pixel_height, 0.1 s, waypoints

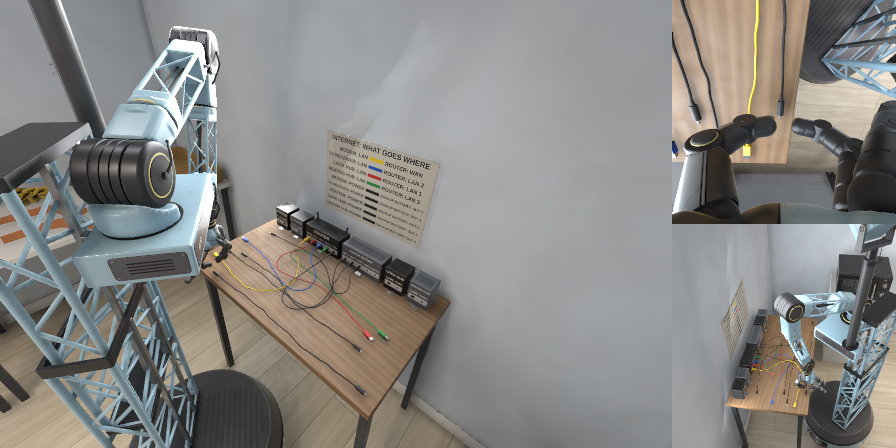R -445 816 917, -3 100 -4, -62 -5 -79, 18, tips 0 -22 158, 30 122 159, 0 20 160, -30 125 157. Base. Camera 881, 3 55 83, 100 -5 0

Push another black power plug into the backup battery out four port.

R216270033500500500501t500500500i500503497m500500500r500500500 B500500500
